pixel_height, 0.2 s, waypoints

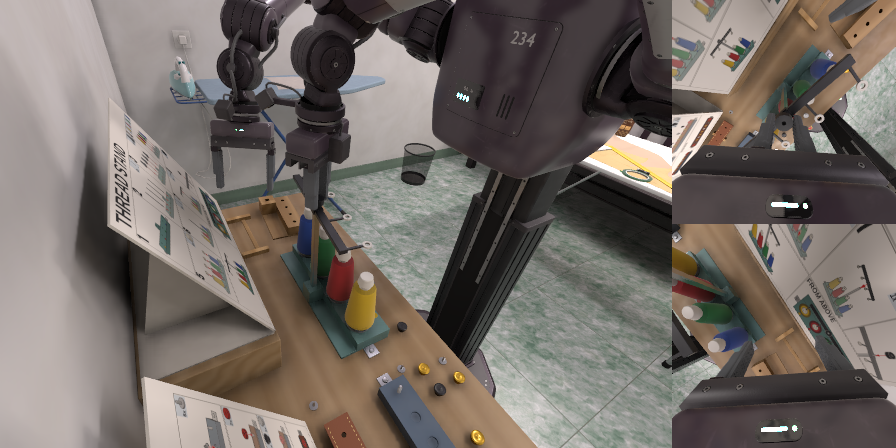R -162 336 574, 0 97 -26, -100 0 0, 89. L -13 285 456, 0 100 0, 45 0 89, 25. Base. Camera 539, 4 60 80, 100 -7 0

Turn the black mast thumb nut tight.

R244182203 L315196253500549500494 B500500500
